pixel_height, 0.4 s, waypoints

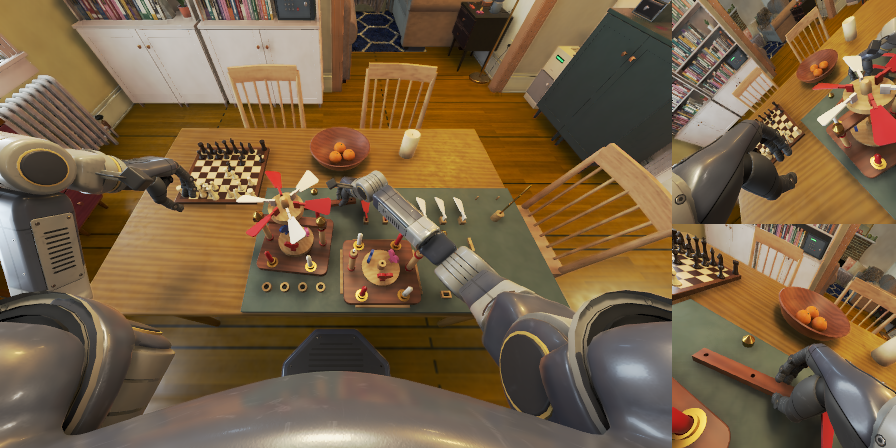R 20 656 510, -26 97 -3, -8 1 100, 16, tips 16 32 124, 23 61 125, 6 65 125, -10 42 56, -22 42 51. L -340 395 310, 0 100 0, -17 0 -99, 23, tips 15 -27 125, 24 -66 125, 6 -66 125, -10 -40 66, -21 -39 59. Base. Head 0 58. Camera 712, 0 85 53, 100 0 0

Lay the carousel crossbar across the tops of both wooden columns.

R344195055500469500485t501518493i499495498m500490496r500500500l500500500 L182198317501500500501t500500500i500500500m500500500r500500500l500500500 B500500500 E500497
